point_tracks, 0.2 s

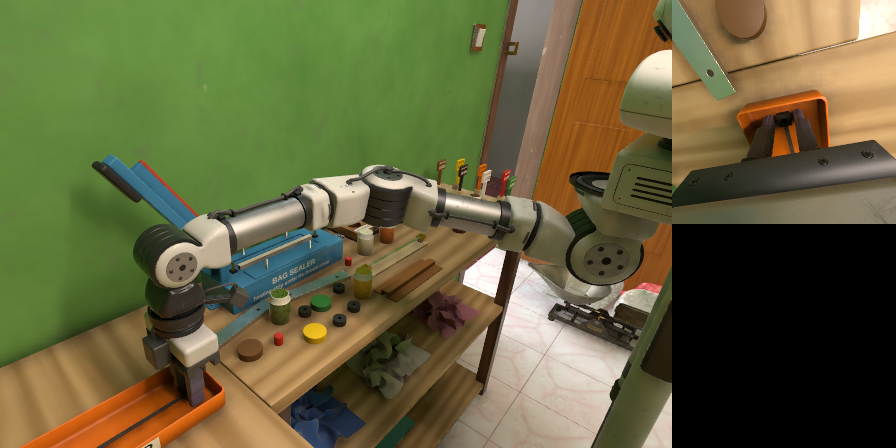R -214 239 602, -5 90 44, 74 33 -59, 27. Base. Camera 495, 4 -91 -42
0: (178.3, 322.2, 0.549)
1: (179.6, 378.9, 0.616)
2: (196.8, 397.1, 0.588)
base: (0.000, 0.000, 0.000)

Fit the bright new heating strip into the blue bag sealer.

0: (178.0, 320.8, 0.548)
1: (178.5, 376.8, 0.616)
2: (197.6, 396.9, 0.585)
